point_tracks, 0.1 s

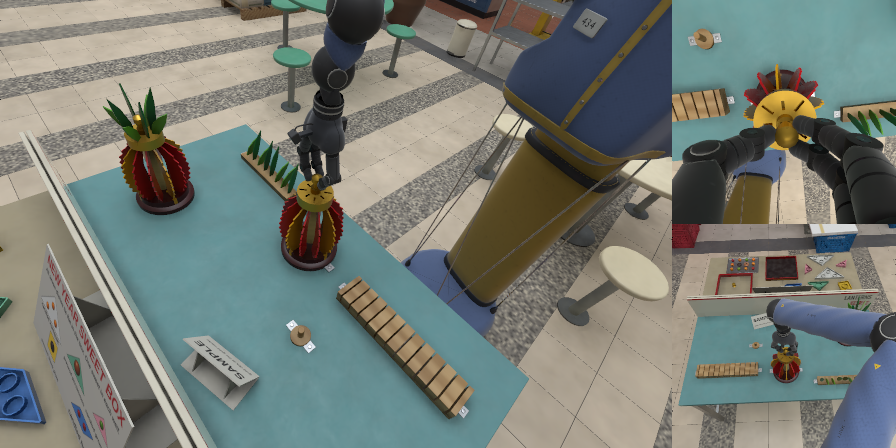R -42 -111 783, -14 62 77, -52 -71 47, 15, tips 0 -20 176, 15 19 178, -15 17 177. Base. Camera 813, 13 -64 -76
0: (323.2, 134.9, 0.691)
1: (321.1, 181.2, 0.775)
2: (313.9, 171.8, 0.792)
3: (0.000, -0.020, 0.176)
4: (0.015, 0.019, 0.178)
5: (-0.015, 0.017, 0.177)
base: (0.000, 0.000, 0.000)

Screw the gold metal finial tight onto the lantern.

0: (321.2, 134.7, 0.689)
1: (316.7, 179.5, 0.776)
2: (316.2, 173.4, 0.789)
3: (0.000, -0.005, 0.170)
4: (0.015, 0.008, 0.174)
5: (-0.015, 0.009, 0.174)
